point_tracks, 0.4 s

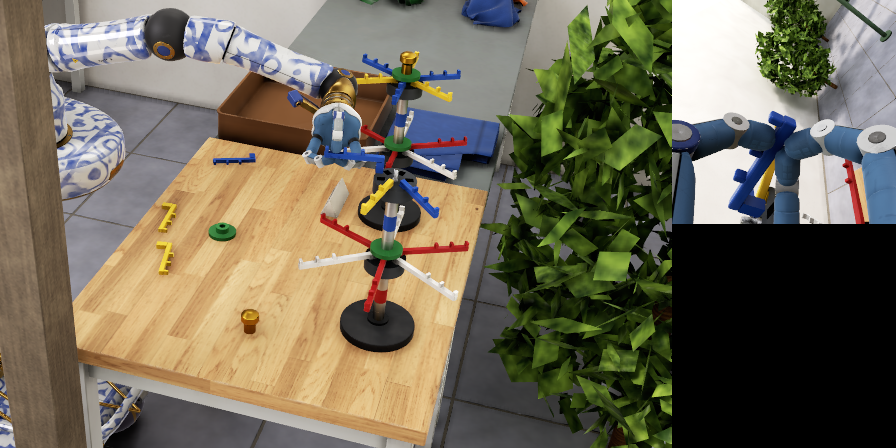R -1 -109 1582, -2 59 -81, -9 81 59, 6, tips 0 -16 133, 6 6 130, -6 6 130. Base. Camera 1132, 7 -83 -55
0: (335.8, 121.9, 1.680)
1: (335.0, 151.3, 1.575)
2: (333.6, 164.4, 1.590)
3: (0.000, -0.016, 0.133)
4: (0.006, 0.006, 0.130)
5: (-0.006, 0.006, 0.130)
base: (0.000, 0.000, 0.000)

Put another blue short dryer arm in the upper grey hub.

0: (336.2, 123.3, 1.673)
1: (336.8, 158.1, 1.574)
2: (335.9, 167.9, 1.587)
3: (0.000, -0.004, 0.125)
4: (-0.005, -0.003, 0.119)
5: (0.005, -0.004, 0.119)
